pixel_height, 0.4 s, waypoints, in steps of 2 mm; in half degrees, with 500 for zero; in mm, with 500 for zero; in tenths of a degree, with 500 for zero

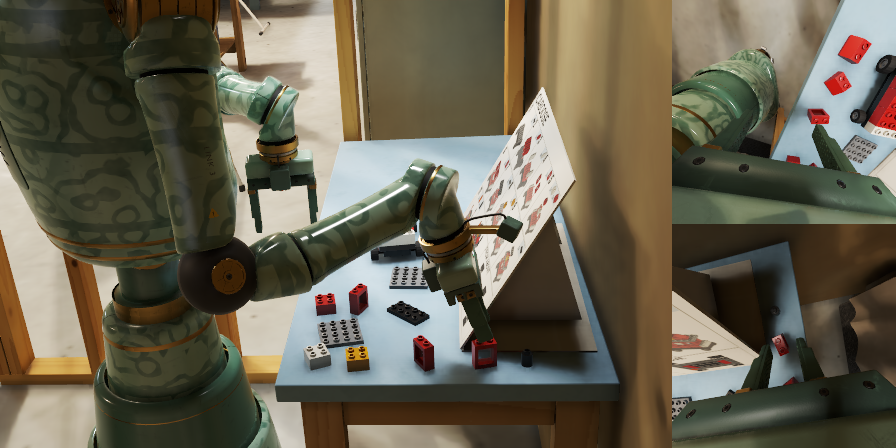R 151 626 989, 32 95 -2, -7 1 -100, 34. L -132 605 1318, 0 100 0, 100 0 5, 83. Base. Camera 1440, -3 42 91, 100 8 0

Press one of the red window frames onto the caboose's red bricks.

R484324406500503500500 L285221417 B500500500
